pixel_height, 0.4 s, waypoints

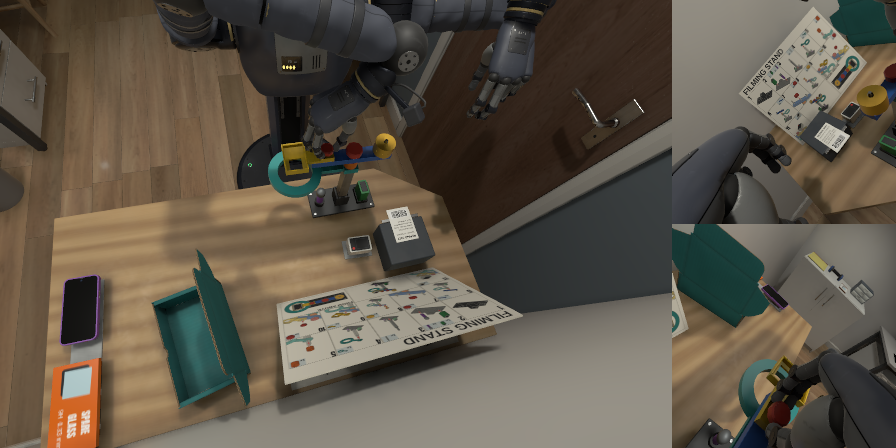R 47 518 367, -1 100 0, -94 -2 -35, 20, tips 15 29 124, 24 63 125, 6 64 125, -10 43 56, -22 42 51. L 339 451 465, 0 100 0, 10 0 99, 56, tips 15 -11 124, 24 -82 126, 6 -82 125, -10 -40 66, -21 -39 60. Base. Camera 784, 11 92 36, 99 -12 0

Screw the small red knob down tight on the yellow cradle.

R327147267500496500486t501504500i499498500m500498500r500500500l501500500 L474097333500500500501t500501500i500500500m500500500r500500499l500500500
